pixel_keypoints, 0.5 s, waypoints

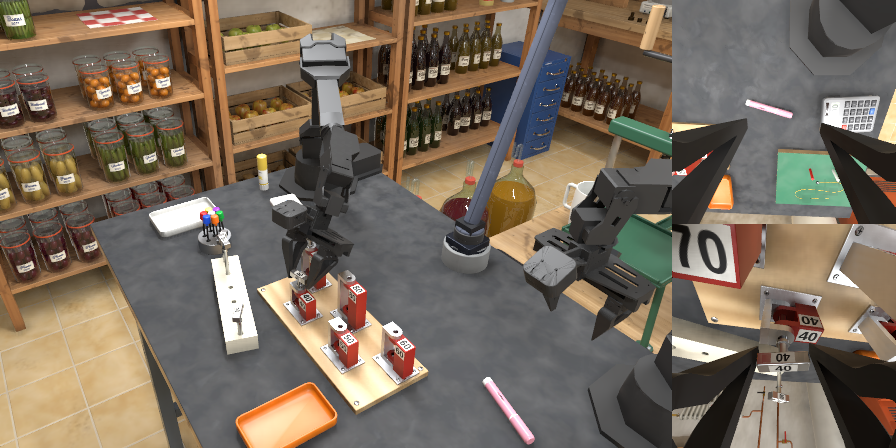R -67 99 1020, -34 92 19, 73 39 -56, 45. L 325 130 757, -1 83 55, 54 47 -70, 66. Camera 733, 1 -84 -55

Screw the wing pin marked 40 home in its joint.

R470488466449563497475589493
